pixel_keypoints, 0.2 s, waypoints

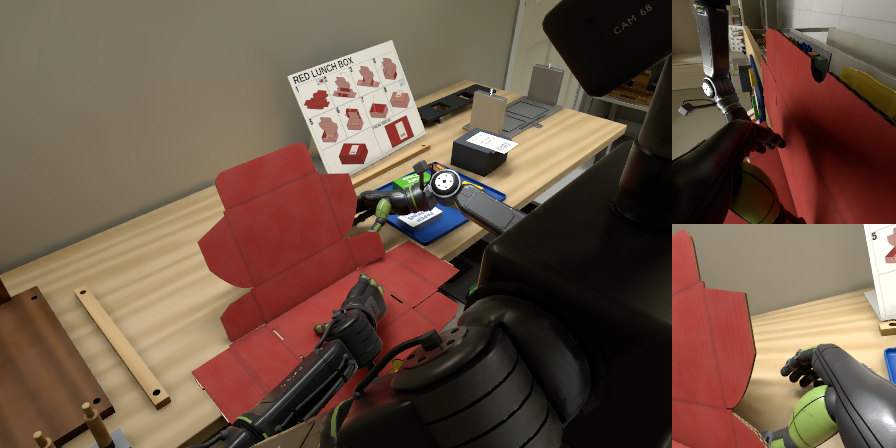R 34 13 1078, -65 75 -13, -66 -47 58, 69, tips 15 5 125, 21 89 125, 4 89 125, -13 90 122, -27 92 108. L 16 163 919, -49 14 86, -76 41 -50, 96, tips 16 12 123, 21 -97 126, 4 -106 125, -13 -107 122, -28 -104 102. Base. Camera 1482, -3 -81 -58

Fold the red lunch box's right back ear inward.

R553452493538529484505502487t500499500i500500500m500501500l500500500 L545636506484660503531616506t500499500i511502500m500500500r500500500 B500500500
